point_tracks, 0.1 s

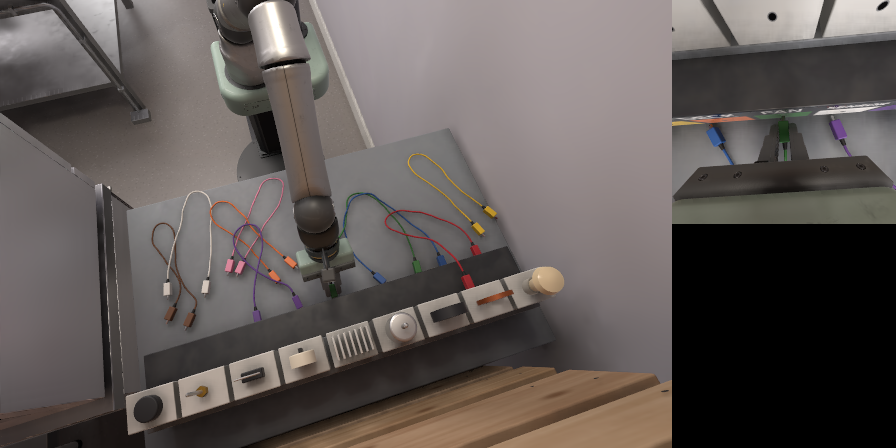R -8 145 764, 14 75 65, -96 27 -11, 13. Camera 804, 0 -37 -93
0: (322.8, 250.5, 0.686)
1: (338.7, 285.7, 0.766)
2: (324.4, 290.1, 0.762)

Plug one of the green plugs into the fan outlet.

0: (323.7, 254.3, 0.682)
1: (336.9, 290.3, 0.761)
2: (328.1, 293.0, 0.759)
